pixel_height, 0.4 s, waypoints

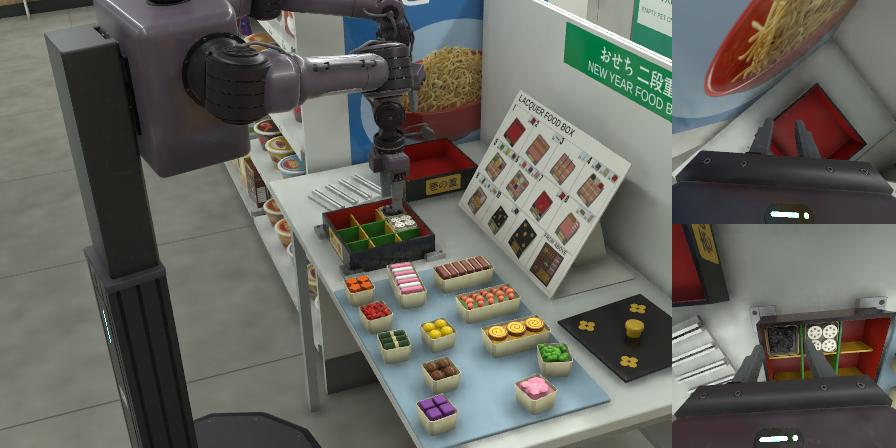R 69 905 1687, 0 100 -1, 32 -1 -95, 58. L 125 806 1981, 14 95 29, 89 0 -45, 30. Base. Camera 980, -3 50 87, 100 6 0

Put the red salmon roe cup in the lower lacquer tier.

R388202100500499501500 L405105175 B500500500
